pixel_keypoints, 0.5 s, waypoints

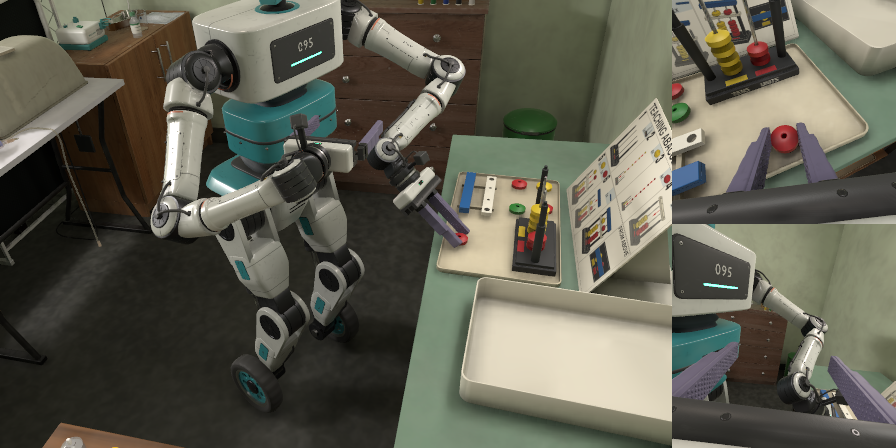R 21 -203 1201, 36 -51 79, 93 14 -33, 128. L 284 27 1347, 68 73 2, -53 52 -67, 36. Base. Camera 1645, -6 -81 -58

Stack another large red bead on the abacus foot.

L600429462632495464640480461 B500500500
